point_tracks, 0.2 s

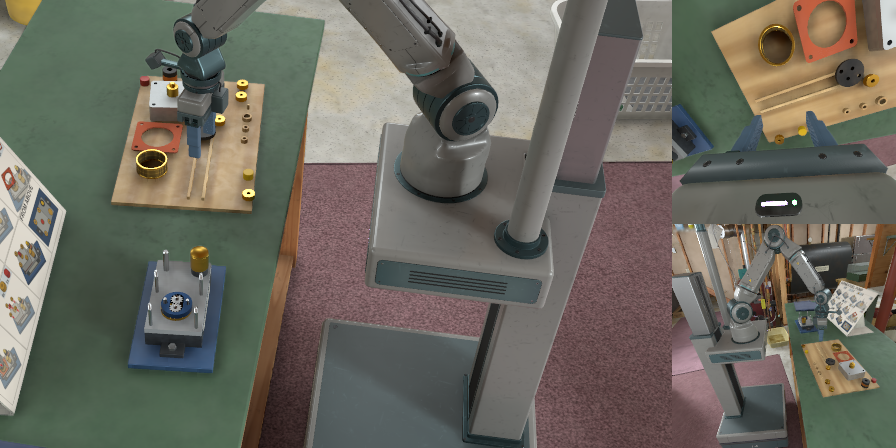R -241 -153 1869, -7 73 68, 26 -64 72, 62. Base. Camera 1286, 8 -73 -68
0: (200.1, 83.1, 1.788)
1: (192.8, 151.6, 1.839)
2: (209.0, 124.9, 1.899)
base: (0.000, 0.000, 0.000)

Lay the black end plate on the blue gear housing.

0: (201.4, 69.3, 1.837)
1: (197.6, 137.0, 1.888)
2: (205.9, 110.1, 1.948)
